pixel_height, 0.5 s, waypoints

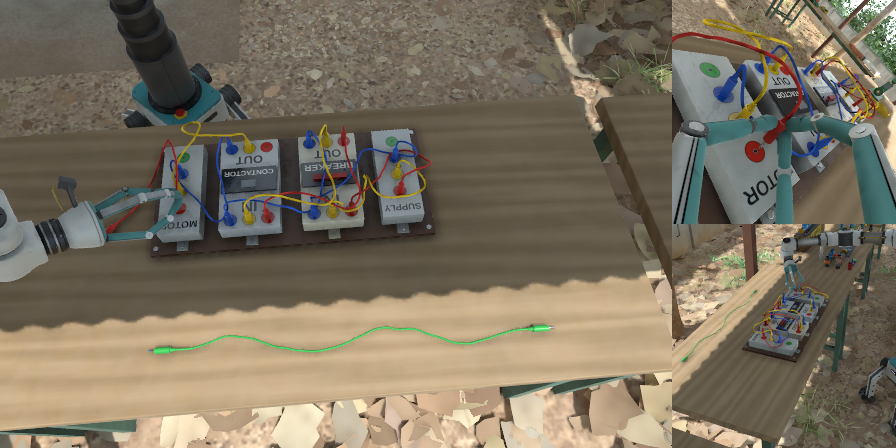R -329 781 445, 76 35 55, 63 -18 -76, 7, tips 0 -15 199, 7 4 198, -6 4 198. Base. Camera 876, -2 90 44, 100 2 0

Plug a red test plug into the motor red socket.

R176200083501499501493t500515495i497492498m501492499 B500500500
